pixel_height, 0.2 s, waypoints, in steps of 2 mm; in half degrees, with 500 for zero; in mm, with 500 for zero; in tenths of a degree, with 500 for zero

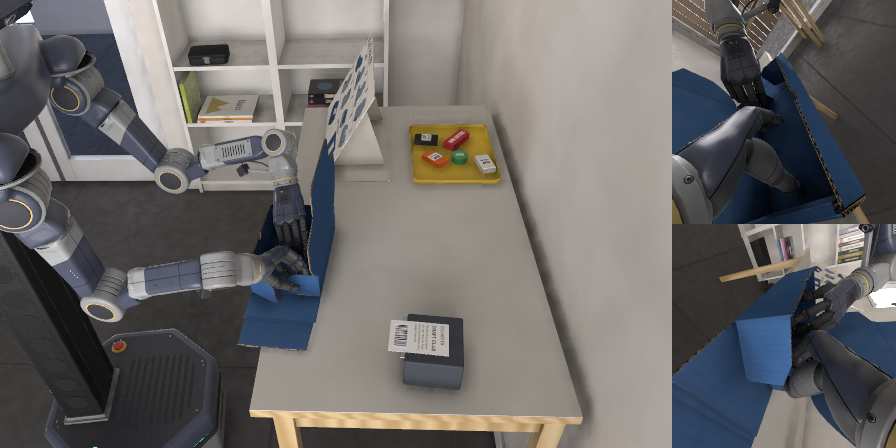R -133 933 891, 64 77 0, 5 -5 100, 0, tips 15 39 123, 21 53 126, 4 52 125, -12 51 122, -27 51 109. L -148 937 1045, 21 98 -2, 6 1 100, 96, tips 15 12 123, 21 -106 124, 4 -106 126, -13 -107 122, -28 -104 102. Base. Camera 1768, -3 65 76, 100 5 0

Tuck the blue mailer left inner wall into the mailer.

R295283417500500500501t502511496i499491497m500498499r501499500l499500500 L293243407500500500499t500500500i500500500m500500500r500500500l500500500 B500500500
